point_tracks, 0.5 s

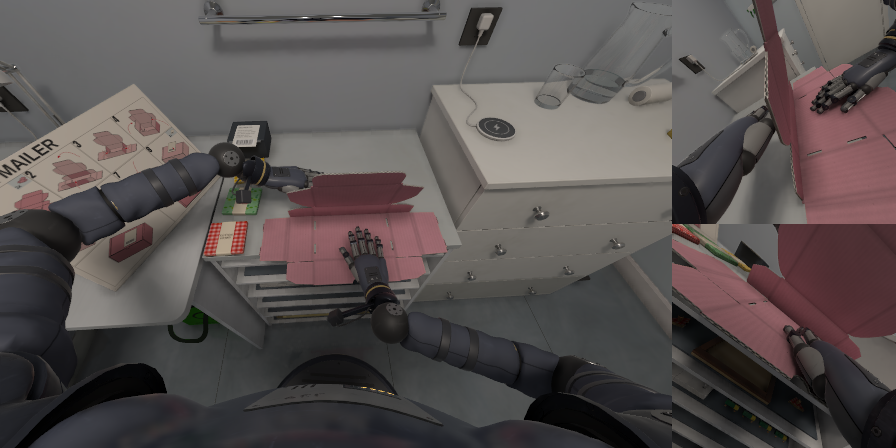R 61 127 683, -7 20 98, -12 -97 19, 32, tips 56 104 74, 27 145 93, 4 156 98, -18 147 94, -40 123 82. L -85 -51 673, 23 57 79, -94 35 2, 28, tips 54 -105 73, 27 -144 97, 4 -153 102, -18 -145 98, -39 -121 88. Base. Camera 1356, 0 -58 -82
0: (365.6, 268.3, 0.566)
1: (358.6, 278.8, 0.678)
2: (356.0, 259.8, 0.688)
3: (0.056, 0.104, 0.074)
4: (0.027, 0.145, 0.093)
5: (0.004, 0.156, 0.098)
6: (-0.018, 0.147, 0.094)
7: (-0.040, 0.123, 0.082)
10: (286.3, 171.8, 0.578)
11: (295.1, 207.3, 0.674)
12: (311.8, 200.9, 0.673)
13: (0.054, -0.105, 0.073)
14: (0.027, -0.144, 0.097)
15: (0.004, -0.153, 0.102)
16: (-0.018, -0.145, 0.098)
17: (-0.039, -0.121, 0.088)
base: (0.000, 0.000, 0.000)

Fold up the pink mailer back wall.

0: (364.7, 269.4, 0.586)
1: (359.1, 281.3, 0.695)
2: (356.9, 268.1, 0.706)
3: (0.057, 0.100, 0.079)
4: (0.028, 0.138, 0.100)
5: (0.007, 0.139, 0.115)
6: (-0.017, 0.135, 0.107)
7: (-0.040, 0.121, 0.087)
10: (292.8, 189.2, 0.594)
11: (292.9, 223.1, 0.685)
12: (311.0, 219.2, 0.689)
13: (0.057, -0.103, 0.075)
14: (0.027, -0.143, 0.096)
17: (-0.040, -0.123, 0.086)
